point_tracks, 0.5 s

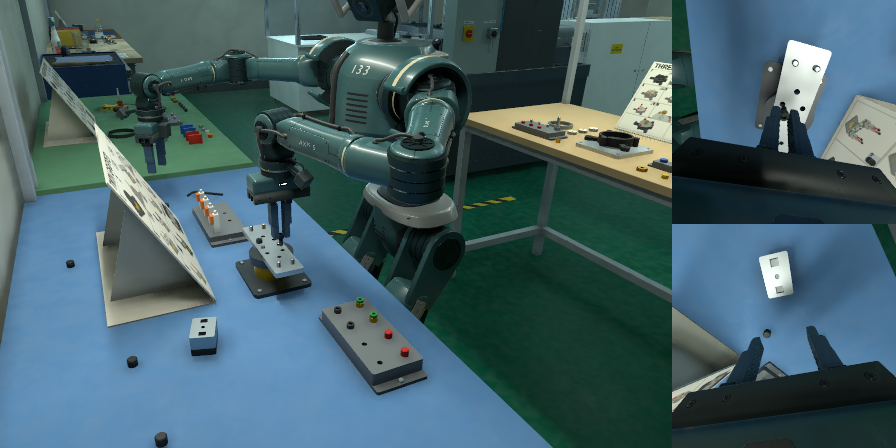R -480 -159 1420, -1 91 41, 9 -41 91, 58. L -109 14 1039, 0 91 41, -90 18 -40, 12. Base. Camera 556, 1 -91 -42
0: (149.9, 119.3, 1.371)
1: (150.0, 168.2, 1.384)
2: (161.6, 159.3, 1.456)
10: (276.9, 172.3, 0.989)
11: (272.0, 231.8, 1.033)
12: (287.1, 228.9, 1.045)
base: (0.000, 0.000, 0.000)

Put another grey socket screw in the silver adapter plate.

0: (150.0, 119.2, 1.371)
1: (150.2, 168.1, 1.384)
2: (161.7, 159.2, 1.456)
10: (278.4, 175.4, 0.992)
11: (276.0, 234.0, 1.038)
12: (285.6, 232.2, 1.046)
